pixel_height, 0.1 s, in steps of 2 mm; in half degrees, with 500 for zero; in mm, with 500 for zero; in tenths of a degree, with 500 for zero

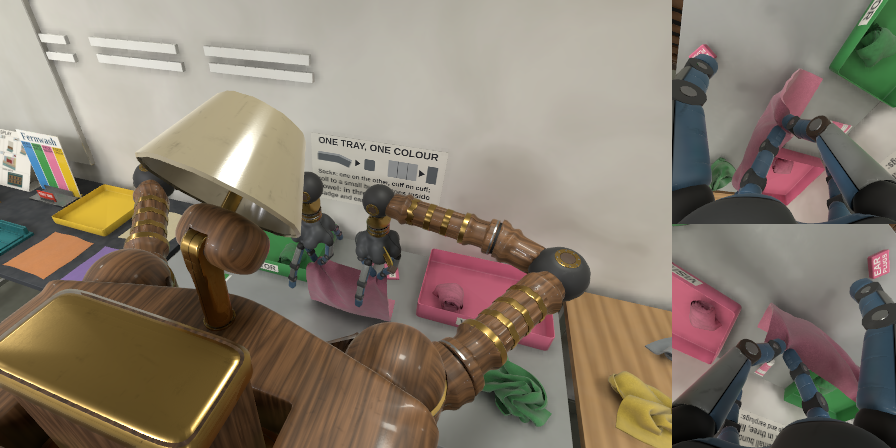R 117 807 844, 5 99 13, -86 -2 51, 1, tips 0 -10 180, 115 0 177, 1 10 180, -115 0 177. L -62 807 909, 5 99 13, -80 -4 60, 2, tips 0 10 180, 116 0 177, -1 -11 180, -116 0 177. Base. Camera 1908, 0 60 80, 100 1 0

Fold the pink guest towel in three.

R374278545498500501499t500518489i500500500m499475484r500500500 L314263546498500501498t500481489i500500500m501524484r500500500 B500500500
